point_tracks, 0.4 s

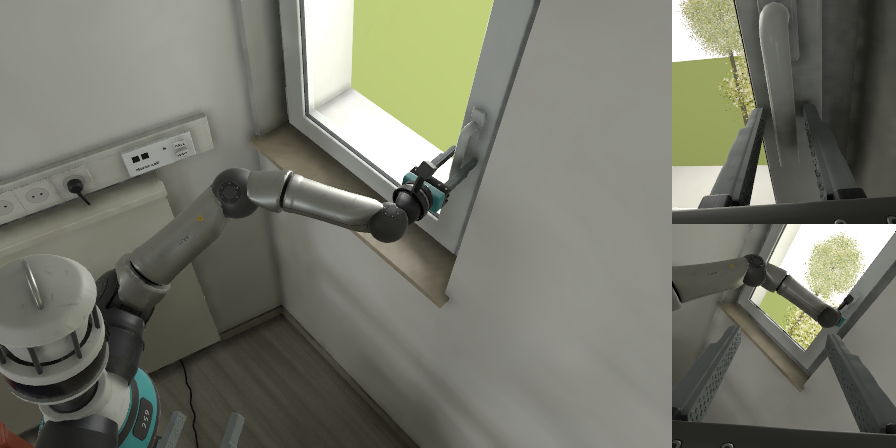R -164 250 694, 20 -74 64, 90 -12 -42, 80. L 241 -127 1066, 67 -55 51, 74 55 -39, 36. Camera 2235, 0 -59 -80
0: (166.9, 527.9, 0.617)
1: (173.0, 421.7, 0.715)
2: (237.3, 424.0, 0.673)
10: (423.8, 189.2, 1.005)
11: (472.6, 164.4, 1.055)
12: (448.6, 149.7, 1.077)

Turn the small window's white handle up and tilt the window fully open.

0: (166.8, 528.1, 0.617)
1: (172.9, 421.8, 0.714)
2: (237.2, 424.1, 0.673)
10: (423.8, 189.1, 1.005)
11: (464.9, 159.5, 1.062)
12: (456.2, 154.3, 1.070)
